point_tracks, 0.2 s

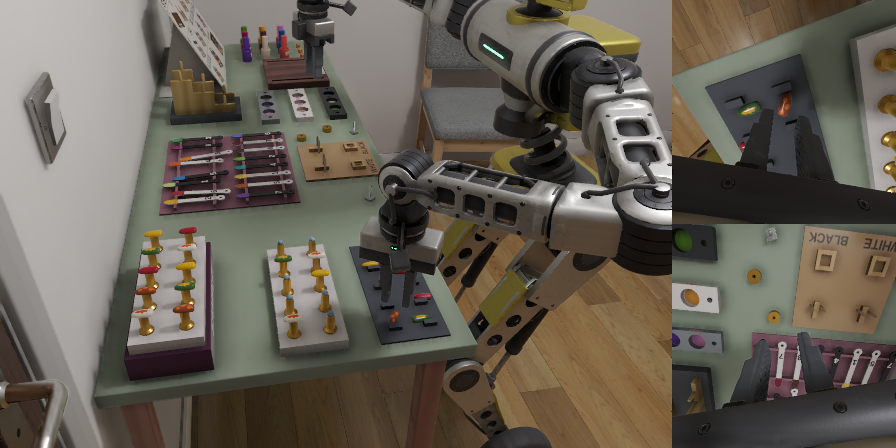R -51 -353 1295, -1 82 57, 49 50 -71, 27. L 93 109 863, -1 82 57, -93 -21 29, 22. Base. Camera 636, 1 -82 -57
0: (312.0, 15.2, 1.226)
1: (308.0, 66.0, 1.312)
2: (317.5, 72.4, 1.278)
10: (401.4, 230.4, 0.795)
11: (382.6, 290.9, 0.870)
12: (409.0, 297.7, 0.857)
base: (0.000, 0.000, 0.000)

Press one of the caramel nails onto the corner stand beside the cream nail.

0: (311.9, 15.2, 1.226)
1: (307.9, 66.0, 1.312)
2: (317.5, 72.4, 1.278)
10: (400.8, 236.7, 0.801)
11: (382.2, 296.2, 0.876)
12: (408.4, 303.1, 0.864)
